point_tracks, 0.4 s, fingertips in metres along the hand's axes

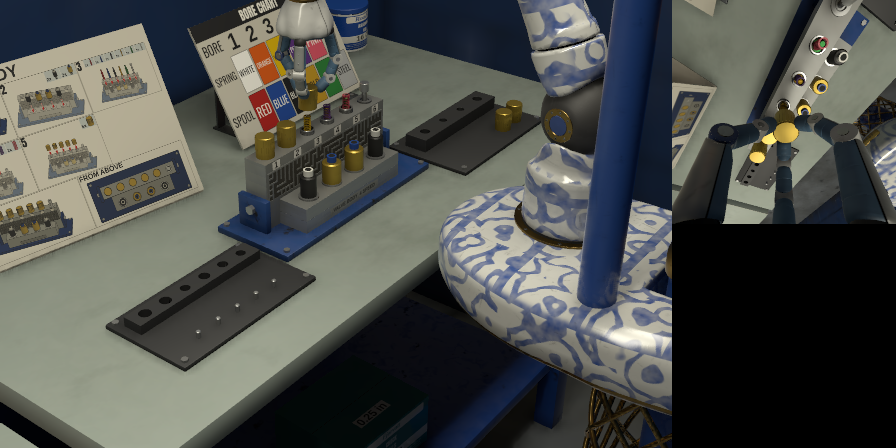R -47 -222 1766, 1 85 52, 76 33 -55, 24, tips 0 -18 146, 19 11 146, -17 10 146. Base. Camera 938, -1 -86 -52
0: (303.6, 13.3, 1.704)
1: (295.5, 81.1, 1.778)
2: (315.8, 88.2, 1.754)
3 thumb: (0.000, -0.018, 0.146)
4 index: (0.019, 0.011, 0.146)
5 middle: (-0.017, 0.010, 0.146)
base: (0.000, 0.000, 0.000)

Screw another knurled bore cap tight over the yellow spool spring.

0: (303.2, 20.2, 1.709)
1: (297.8, 88.9, 1.778)
2: (312.0, 93.1, 1.764)
3 thumb: (0.000, -0.005, 0.140)
4 index: (-0.001, 0.000, 0.135)
5 middle: (0.001, 0.003, 0.136)
